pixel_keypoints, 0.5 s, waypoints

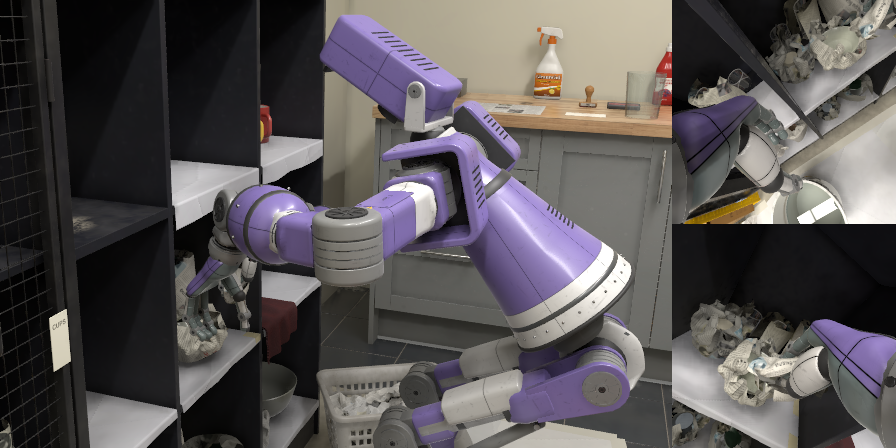R -219 142 1624, -28 90 35, -90 -36 22, 0, tips 19 49 120, 24 58 126, 4 50 123, -12 50 122. L -190 179 1344, 28 95 16, 89 -19 -42, 55, tips 15 -12 124, 21 -82 125, 4 -82 125, -12 -83 122. Camera 1245, 2 -96 -27

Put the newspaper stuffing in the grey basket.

R473559575468631575460627577t499519490i496480491m500496498r500500500 L370555500408647501374656499t500499500i500500500m500500500r500500500
